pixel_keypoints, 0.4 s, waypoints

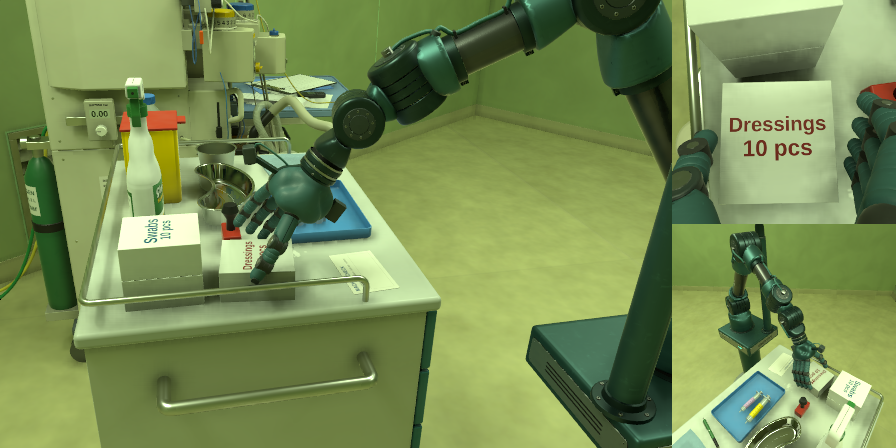R -116 37 931, -59 75 29, -12 -43 89, 120, tips 0 -71 145, 35 68 147, 12 68 147, -12 68 147, -35 68 147. Camera 1417, 4 -90 -43

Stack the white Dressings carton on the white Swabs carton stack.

R467440517423561519423501513t500501500i500500500m500500500r500500500l500500500
